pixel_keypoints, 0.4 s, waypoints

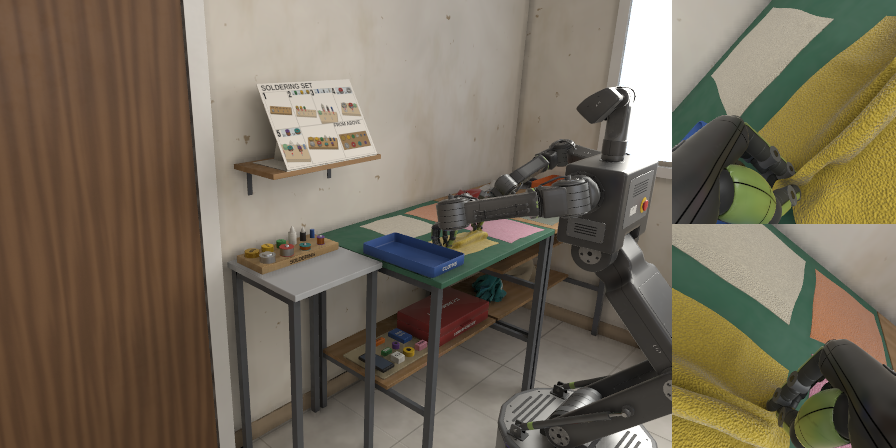R 553 17 2102, 0 95 32, -55 -27 79, 0, tips 11 48 120, 22 50 125, 4 60 123, -12 50 122, -28 84 110. L 405 86 1980, -2 95 32, 48 29 -83, 0, tips 17 -40 123, 22 -53 126, 4 -53 123, -13 -47 122, -28 -49 110. Base. Camera 711, 0 -95 -31

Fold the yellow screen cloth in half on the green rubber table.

R641461500650511482628499517t504441503i500553500m500540503r499552501l499517494 L610489501618542479598528519t499554500i500450499m500449503r498442501l499451496 B500500500
